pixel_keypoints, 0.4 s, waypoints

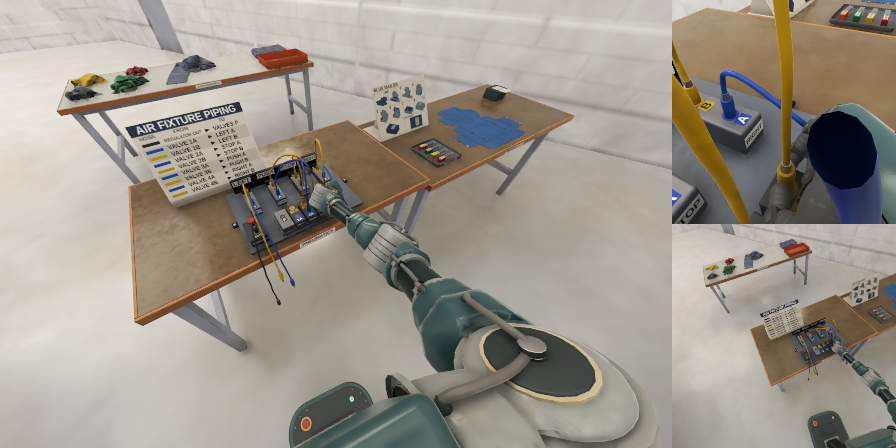R -50 -132 943, -38 12 92, 74 -54 39, 2, tips 19 33 106, 18 58 109, 7 44 66, -10 41 59, -20 36 57. Base. Head -23 50. Camera 1563, 0 -63 -77

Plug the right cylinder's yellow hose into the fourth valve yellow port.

R498442505486455507488453502t500512494i503485491m500500501r500499500l501501500 E500499
